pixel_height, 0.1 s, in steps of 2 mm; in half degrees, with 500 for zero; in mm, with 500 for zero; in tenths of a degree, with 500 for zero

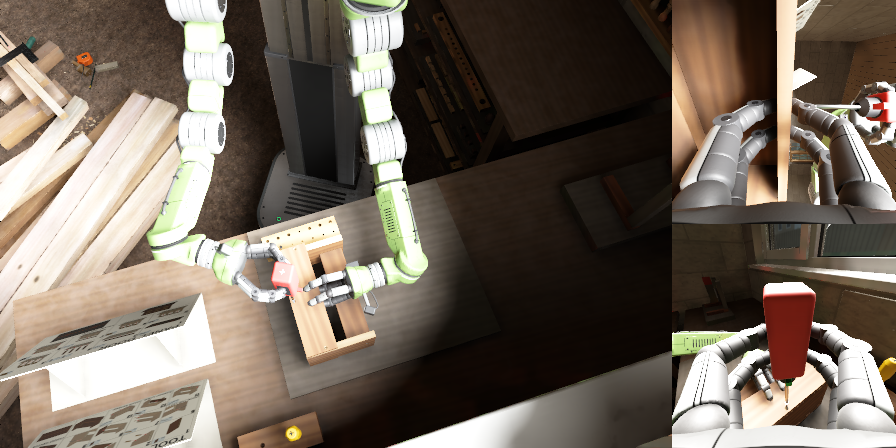R -131 1055 313, 95 15 -29, -29 -1 -96, 35, tips 18 -22 144, 18 29 147, -18 29 147, -18 -21 144. L -84 1237 322, -95 0 -32, 0 -100 1, 6, tips 19 10 147, 18 -12 146, -18 -11 146, -18 11 146. Base. Camera 2208, -2 92 38, 100 2 0

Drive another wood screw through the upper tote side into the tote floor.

R283279571501500501485t500537478i501445467m501445467r500548467 L311296486500501500494t500488495i500521489m500520491r500481491 B500500500
